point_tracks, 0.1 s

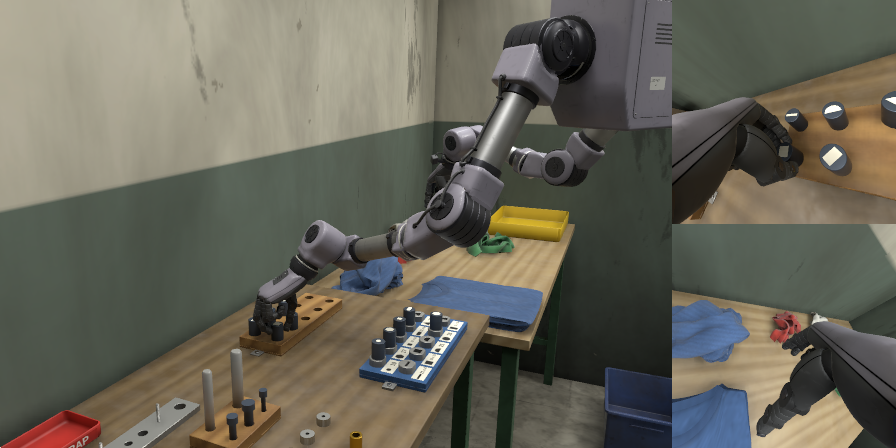R 322 -59 1825, 8 99 14, -37 -10 92, 96, tips 15 -12 123, 26 105 124, 5 106 125, -16 106 122, -40 102 103. L -132 226 1296, 0 97 24, 99 -4 16, 23, tips 15 -26 125, 22 -64 126, 5 -64 126, -11 -40 66, -27 -38 59. Base. Camera 585, 0 -97 -24
0: (436.0, 165.6, 1.808)
1: (448.3, 205.4, 1.771)
2: (428.5, 202.8, 1.879)
3: (0.015, -0.012, 0.123)
4: (0.026, 0.105, 0.124)
5: (0.005, 0.106, 0.125)
6: (-0.016, 0.106, 0.122)
7: (-0.040, 0.102, 0.103)
10: (274.1, 273.7, 1.267)
11: (285.4, 324.5, 1.299)
12: (265.9, 325.8, 1.292)
13: (0.015, -0.026, 0.125)
14: (0.022, -0.064, 0.126)
15: (0.005, -0.064, 0.126)
16: (-0.011, -0.040, 0.066)
17: (-0.027, -0.038, 0.059)
base: (0.000, 0.000, 0.000)

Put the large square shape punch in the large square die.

0: (436.0, 165.6, 1.808)
1: (448.3, 205.4, 1.771)
2: (428.6, 202.8, 1.879)
10: (274.1, 273.7, 1.267)
11: (282.2, 324.7, 1.298)
12: (269.2, 325.6, 1.293)
13: (0.016, -0.031, 0.123)
14: (0.022, -0.061, 0.125)
15: (0.005, -0.061, 0.125)
16: (-0.012, -0.040, 0.066)
